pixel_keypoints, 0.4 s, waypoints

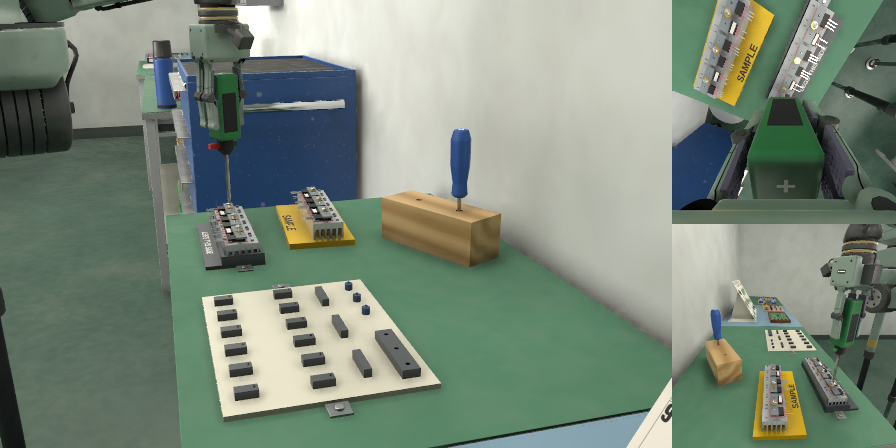R -187 -181 1134, 1 96 30, -77 19 -61, 42. Base. Camera 1130, -1 -95 -30

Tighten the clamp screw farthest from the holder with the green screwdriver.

R384230501401338498374343503
